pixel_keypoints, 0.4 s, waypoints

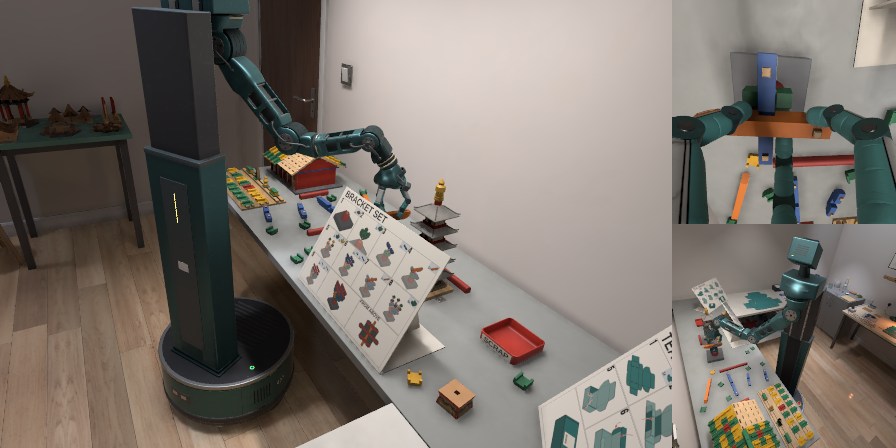R 157 -38 1403, -8 90 42, -99 -11 3, 44, tips 0 -45 154, 30 17 152, -10 6 153. Base. Camera 729, 5 -89 -45

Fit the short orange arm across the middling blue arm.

R553429501555482501540480501t500502500i496498499m505496497
